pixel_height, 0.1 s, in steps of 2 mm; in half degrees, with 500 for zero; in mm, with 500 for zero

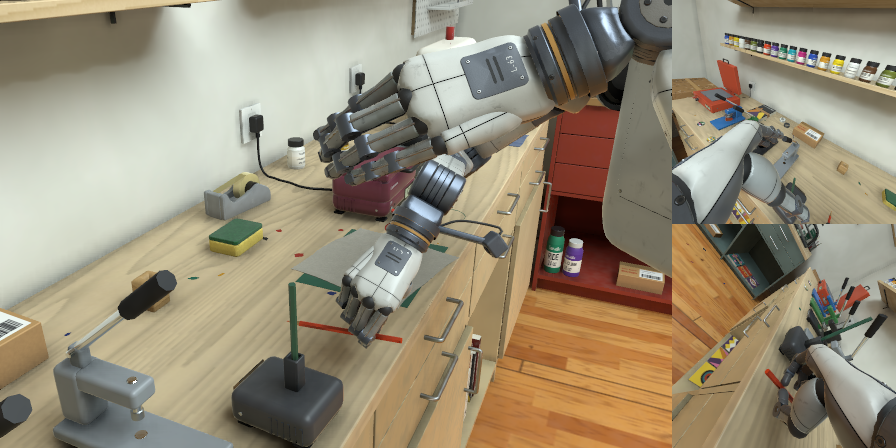R 40 464 674, -31 95 11, -44 -4 -90, 0, tips 18 35 106, 20 53 108, 7 44 68, -10 41 61, -21 41 55. L 44 142 511, -44 66 61, 86 10 50, 96, tips 15 12 123, 21 -106 124, 4 -106 125, -13 -107 122, -28 -104 102. Camera 1407, 0 40 91, 100 0 0

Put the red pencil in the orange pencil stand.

R352310491492509493500t500501499i500498499r500500500l500499500 L386135632
